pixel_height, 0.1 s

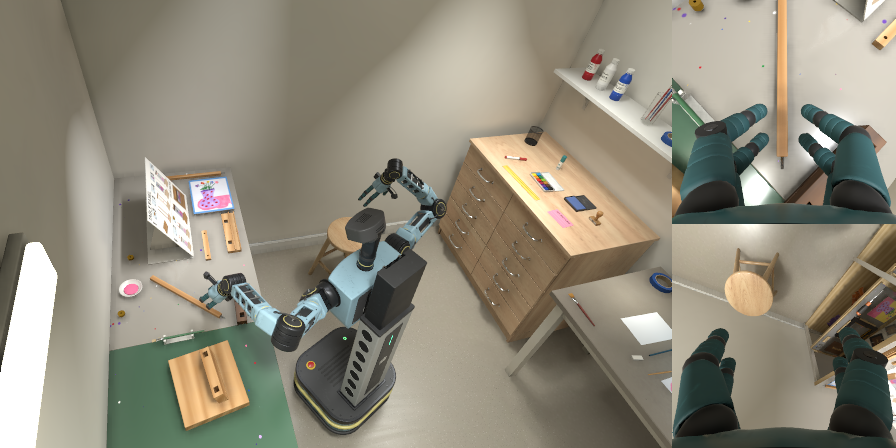R 329 1336 1550, -24 94 25, -73 -1 -69, 112, tips 19 -66 131, 19 66 131, -19 66 131, -19 -66 131. L -322 1489 1037, -51 82 27, 47 0 88, 34, tips 19 25 131, 19 -25 131, -19 -25 131, -19 25 131. Base. Camera 1589, 8 70 71, 99 -12 0

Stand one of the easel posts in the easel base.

R372195254500500500500t500500500i500500500m500500500r500500500 L209296101500500500499i500500500m500500500r500500500 B519515469
